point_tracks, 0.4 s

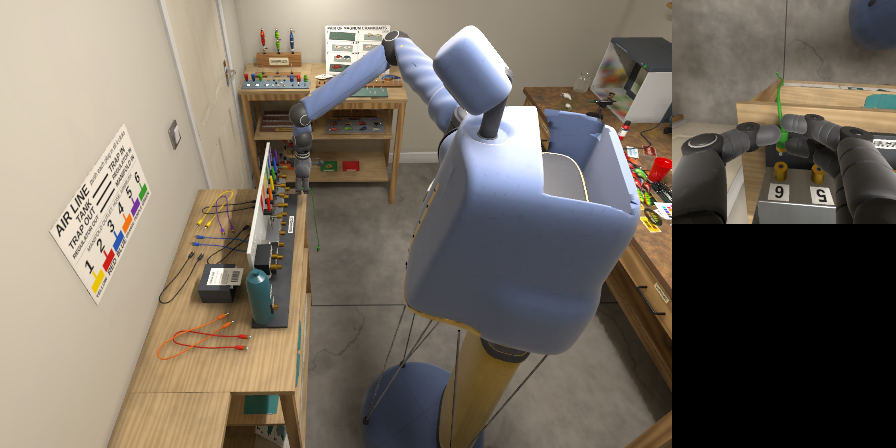R -143 -152 1842, -5 69 72, 0 72 -69, 2, tips 0 -15 160, 15 6 162, -15 12 161. Base. Camera 2076, 0 -73 -69
0: (301.8, 166.1, 1.755)
1: (302.2, 186.3, 1.849)
2: (301.9, 189.6, 1.835)
3: (0.000, -0.015, 0.160)
4: (0.015, 0.006, 0.162)
5: (-0.015, 0.012, 0.161)
base: (0.000, 0.000, 0.000)

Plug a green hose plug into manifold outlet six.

0: (301.7, 166.1, 1.756)
1: (302.1, 186.4, 1.849)
2: (301.9, 189.5, 1.835)
3: (0.000, 0.000, 0.151)
4: (0.015, -0.008, 0.153)
5: (-0.015, -0.001, 0.154)
